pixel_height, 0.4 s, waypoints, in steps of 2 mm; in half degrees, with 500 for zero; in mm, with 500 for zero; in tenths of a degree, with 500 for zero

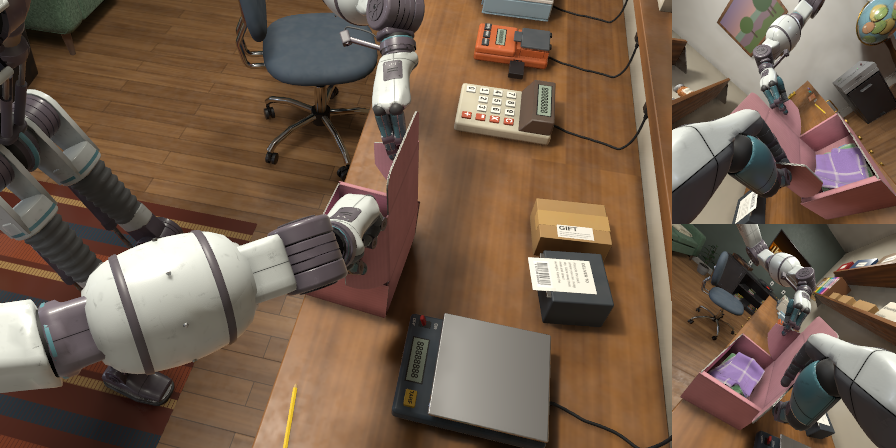R 48 771 621, 27 95 18, 35 -27 90, 15, tips 21 33 153, 23 82 155, 8 54 93. L 112 765 863, 17 94 -28, 11 27 96, 0, tips 20 -47 152, 25 -67 153, 9 -56 78. Base. Camera 1743, 0 75 66, 100 0 0

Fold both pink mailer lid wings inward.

R363254485500500500489t501507499i501493499m500500496 L394148489t502494498i500504499m500500500 B500500500
